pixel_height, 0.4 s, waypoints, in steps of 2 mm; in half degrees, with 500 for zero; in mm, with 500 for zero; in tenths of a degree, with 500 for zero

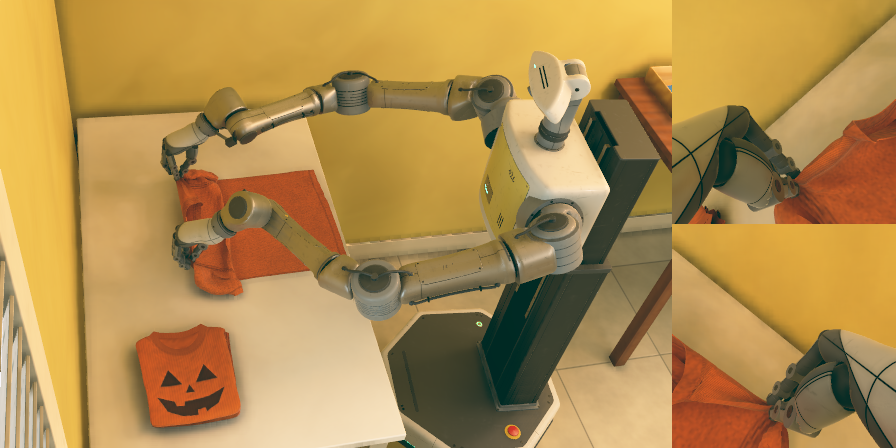R -233 1505 1552, -12 99 -5, -94 -13 -32, 0, tips 17 42 134, 26 52 135, 7 52 136, -11 52 132. L -169 1506 1273, -12 99 0, 99 12 5, 0, tips 17 -42 135, 26 -54 136, 4 -51 135, -11 -51 132. Base. Camera 2365, 9 72 68, 99 -12 0

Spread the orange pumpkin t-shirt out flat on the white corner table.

R174175426500501502500t505538480i493479489m497488494r500501500 L185258426500500502500t506461479i493523488m501511494r500499500
